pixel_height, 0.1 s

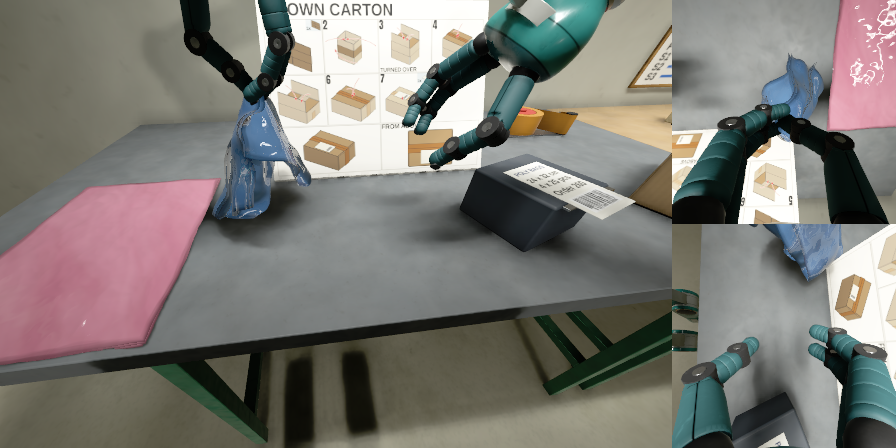R 110 100 277, -55 83 11, -12 -21 97, 55, tips 0 -37 145, 12 36 147, -12 36 147. L -88 52 281, 0 100 0, -100 0 -1, 0, tips 0 2 140, 12 -1 143, -12 -6 145. Base. Head -7 40. Camera 234, 0 65 76, 100 0 0

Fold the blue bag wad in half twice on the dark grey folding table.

R429135134500500500501t500500500i500500500m500500500 L272111162500500500500t500486492i500512494m500517491 E501500
